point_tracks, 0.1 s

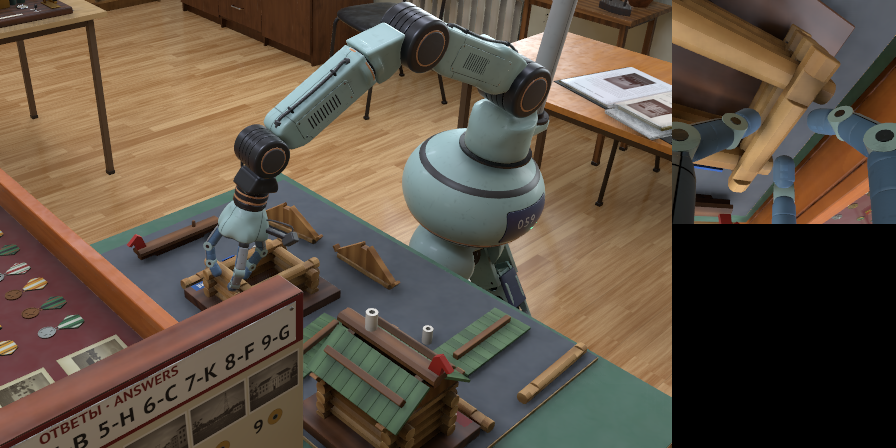R -191 94 1485, -26 87 43, -72 12 -68, 41, tips 0 -29 147, 25 14 146, -24 14 147. Base. Camera 965, 2 -85 -53
0: (244.7, 217.4, 1.433)
1: (244.1, 271.5, 1.505)
2: (217.2, 277.0, 1.464)
3: (0.000, -0.029, 0.147)
4: (0.025, 0.014, 0.146)
5: (-0.024, 0.014, 0.147)
base: (0.000, 0.000, 0.000)

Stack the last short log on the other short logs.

0: (244.3, 208.1, 1.423)
1: (243.9, 263.1, 1.495)
2: (216.5, 268.3, 1.454)
4: (0.025, 0.015, 0.147)
5: (-0.024, 0.015, 0.147)
